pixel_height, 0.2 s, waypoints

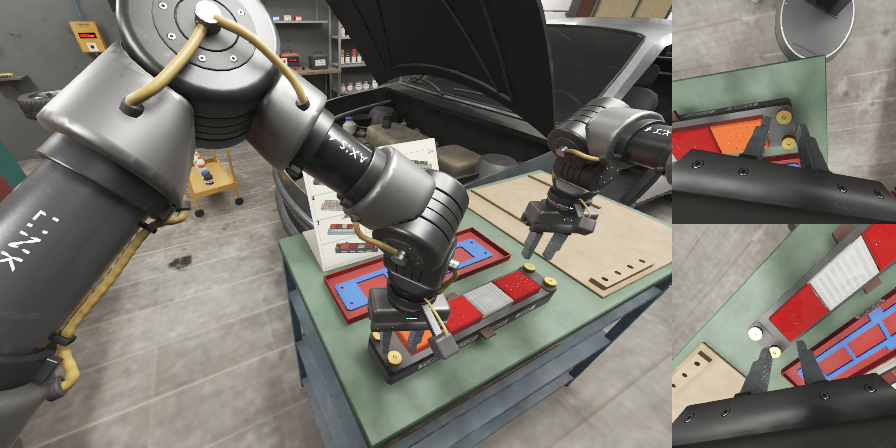R 447 420 468, 0 100 -1, -100 0 6, 35. L 106 449 268, 0 100 0, -100 0 -4, 36. Base. Camera 556, 0 59 81, 100 0 0

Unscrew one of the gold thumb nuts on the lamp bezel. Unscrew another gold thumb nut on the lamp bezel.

R536252109501577499500 L397343107500498500500 B500500500
